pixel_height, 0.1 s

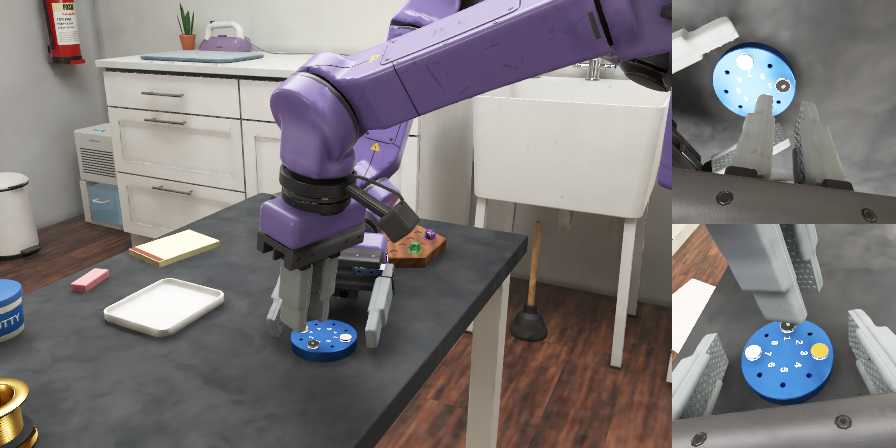R -18 325 605, -23 39 -89, -97 0 25, 94. L -35 297 583, -12 99 12, -70 0 -71, 20. Camera 348, 0 33 94, 100 1 0

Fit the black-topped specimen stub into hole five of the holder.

R323324023500500500500 L304311049500501500500
